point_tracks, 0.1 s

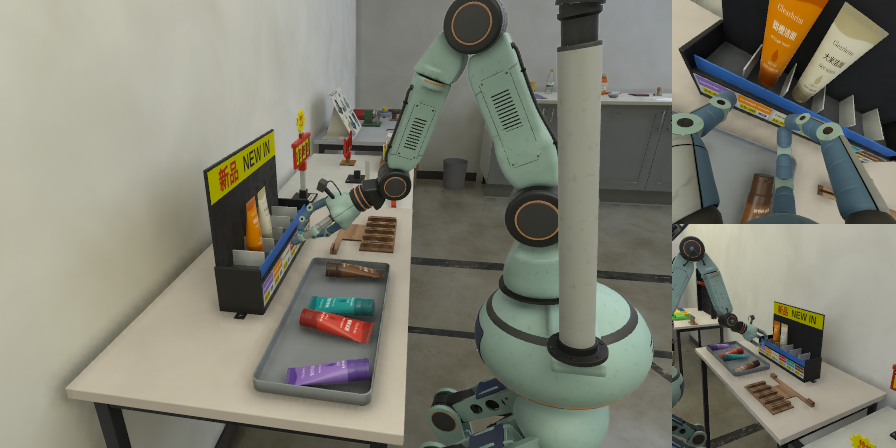R -78 16 1058, -83 46 32, 18 -32 93, 41, tips 0 -66 147, 8 5 147, -9 5 147. Base. Camera 567, -1 -92 -39
0: (344.4, 206.3, 1.020)
1: (300.0, 233.7, 1.030)
2: (306.2, 225.2, 1.086)
3: (0.000, -0.066, 0.147)
4: (0.008, 0.005, 0.147)
5: (-0.009, 0.005, 0.147)
base: (0.000, 0.000, 0.000)

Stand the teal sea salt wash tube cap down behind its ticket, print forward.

0: (341.9, 204.0, 0.992)
1: (304.9, 241.4, 1.013)
2: (311.9, 231.7, 1.069)
4: (0.007, 0.005, 0.147)
